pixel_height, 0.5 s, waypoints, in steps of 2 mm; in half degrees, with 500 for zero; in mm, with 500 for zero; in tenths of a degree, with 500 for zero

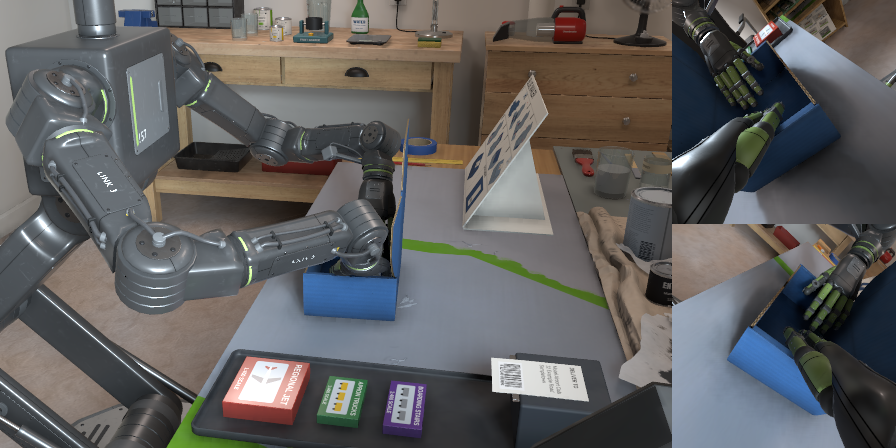R 29 584 1033, -2 100 0, 13 0 99, 30, tips 54 104 76, 27 143 97, 4 153 102, -17 142 101, -39 119 90. L 60 585 1280, -1 100 0, 13 0 99, 28, tips 55 -104 75, 26 -140 101, 5 -154 102, -18 -144 98, -40 -123 85. Base. Camera 1324, 0 38 92, 100 0 0

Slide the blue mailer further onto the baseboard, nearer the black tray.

R351311370500499498501t503499500i499500500m500500500r499503496l499504496 L365247371500500499501t501501501i501497496r500500500l500501501 B500500500
